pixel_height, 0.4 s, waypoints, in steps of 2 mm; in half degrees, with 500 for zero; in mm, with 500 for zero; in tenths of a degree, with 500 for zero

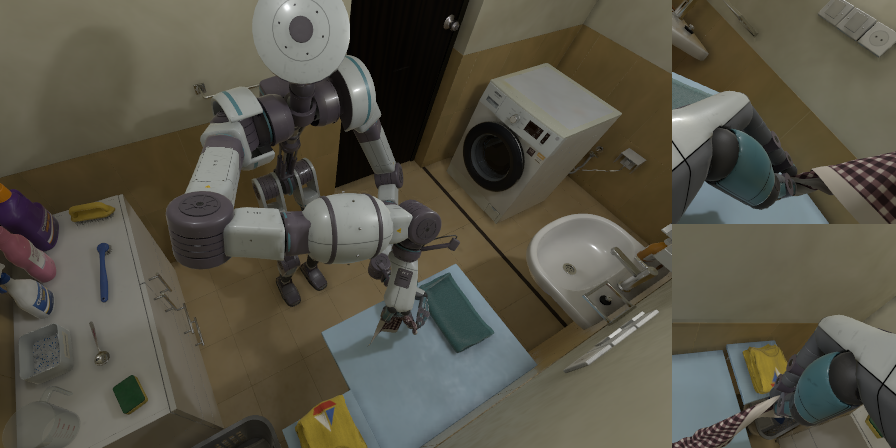R 199 831 323, -2 100 0, -30 0 -95, 0, tips 20 52 154, 31 63 155, 6 62 154. L 356 1163 403, 1 12 -99, -99 14 1, 0, tips 20 -46 154, 29 -63 155, 6 -60 154. Base. Camera 2055, 5 82 57, 100 -6 0

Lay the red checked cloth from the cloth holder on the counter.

R405301614499500499500t505529487i497479491m501492496 L411325447501499500500t504471488i499520491m501508495 B500500500
